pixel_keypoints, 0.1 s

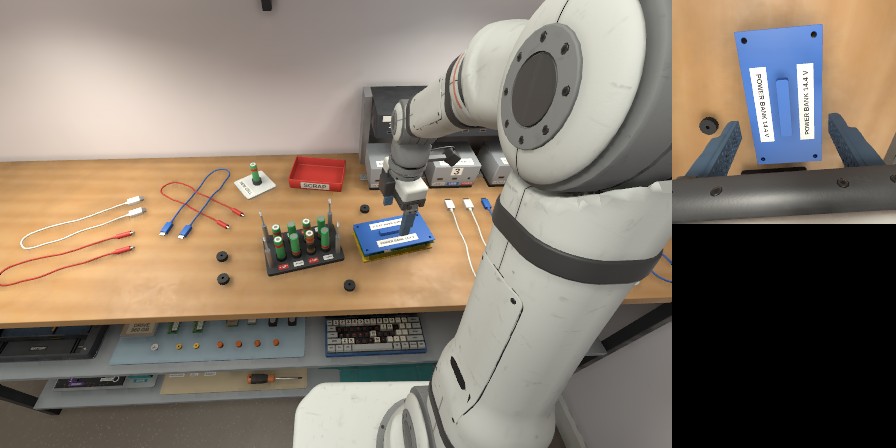R 132 -20 677, 0 66 75, 25 73 -64, 83. Base. Camera 582, 0 -67 -74

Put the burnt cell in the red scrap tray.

R558396440544452434555485464
